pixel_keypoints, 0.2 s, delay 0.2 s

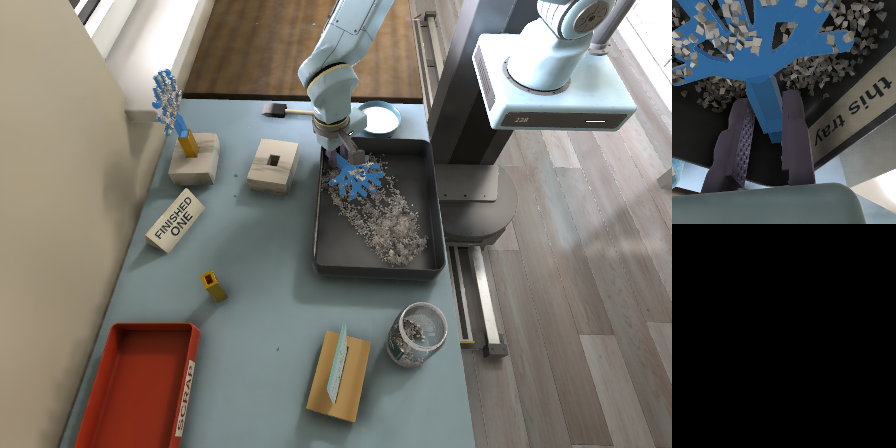R -2 -134 768, 5 57 82, -74 57 -35, 22. Base. Camera 614, 1 -51 -86

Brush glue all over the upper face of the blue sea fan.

R494313459505380464490395463
